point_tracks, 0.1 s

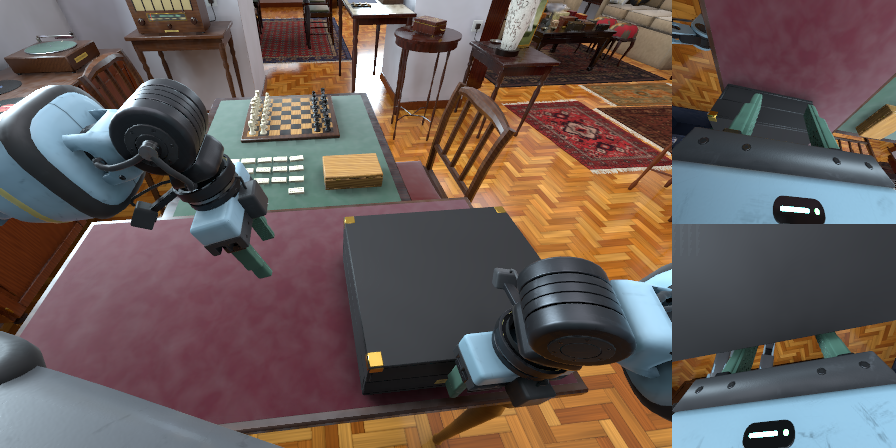R 203 221 401, 0 70 71, 99 -8 7, 74. L -107 39 429, 28 64 72, -10 -72 68, 60. Base. Head 15 46. Camera 1327, 0 -69 -72
0: (521.0, 348.5, 0.315)
1: (448.9, 386.5, 0.397)
2: (513.8, 378.6, 0.404)
10: (216.1, 191.6, 0.343)
11: (264.7, 229.6, 0.456)
12: (260.9, 272.2, 0.401)
base: (0.000, 0.000, 0.000)
head: (0.260, 0.802)

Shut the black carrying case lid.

0: (536.1, 340.4, 0.294)
1: (456.7, 382.2, 0.377)
2: (525.1, 374.0, 0.383)
10: (216.0, 191.5, 0.342)
11: (264.6, 229.6, 0.456)
12: (260.8, 272.2, 0.401)
